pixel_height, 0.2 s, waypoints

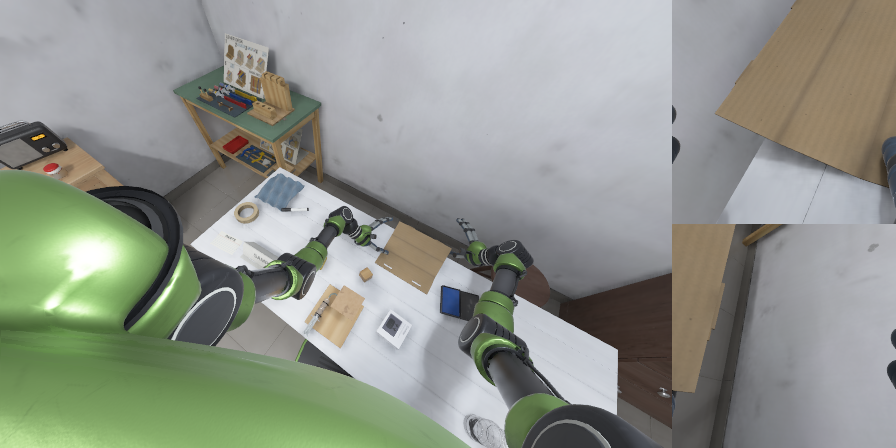R 489 812 450, -28 45 85, 19 -84 51, 126, tips 0 -75 145, 12 74 147, -12 74 147. L 220 848 476, 92 34 18, -7 60 -80, 126, tips 0 73 147, 12 -74 147, -12 -74 147. Base. Camera 907, 0 84 53, 100 0 0

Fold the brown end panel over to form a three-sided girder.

R459236132495521516500t500501500i500500500m500500500 L385237046506499501500t500518490 B500500500
